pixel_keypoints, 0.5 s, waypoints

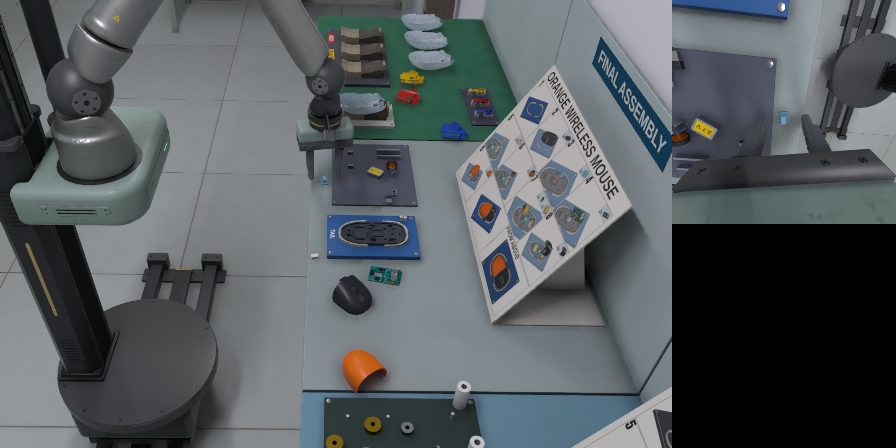R -25 -113 1363, -2 75 66, -98 11 -15, 47. Base. Camera 1648, 2 -75 -66

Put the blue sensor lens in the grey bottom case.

R489352503496422501480425504 B500500500
